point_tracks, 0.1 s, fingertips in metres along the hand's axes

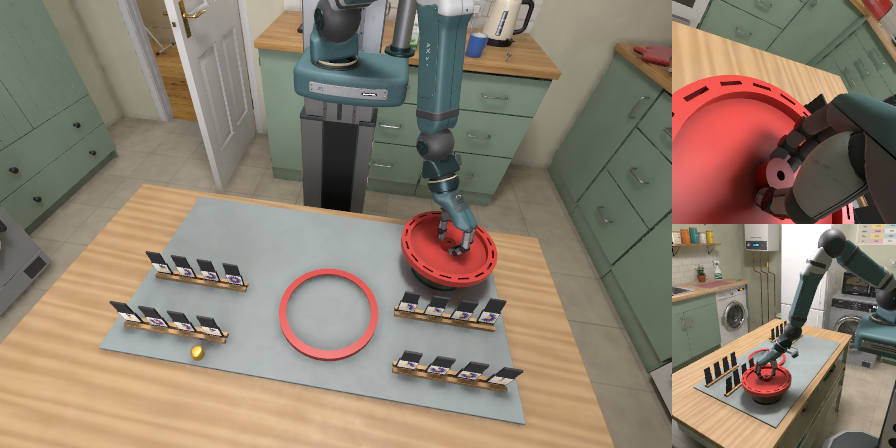R 267 43 774, -6 70 71, 53 62 -57, 24, tips 14 27 124, 21 66 125, 4 66 126. Base. Camera 1479, 5 -69 -72
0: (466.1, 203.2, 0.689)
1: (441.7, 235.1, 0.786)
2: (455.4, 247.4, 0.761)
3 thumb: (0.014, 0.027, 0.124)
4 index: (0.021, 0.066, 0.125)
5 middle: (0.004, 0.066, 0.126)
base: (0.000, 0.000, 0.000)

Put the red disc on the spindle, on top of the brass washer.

0: (464.2, 207.7, 0.698)
1: (442.4, 240.7, 0.791)
2: (451.4, 248.9, 0.775)
3 thumb: (0.016, 0.042, 0.120)
4 index: (0.020, 0.057, 0.123)
5 middle: (0.005, 0.059, 0.124)
